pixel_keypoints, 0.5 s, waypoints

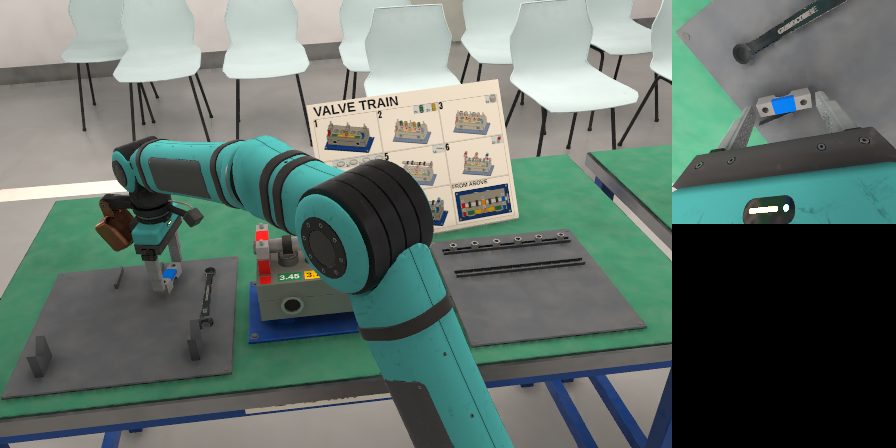R -322 88 1178, 4 85 53, -13 53 -84, 84. Camera 1500, -5 -85 -53

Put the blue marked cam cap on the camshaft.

R320491502341547502323596502
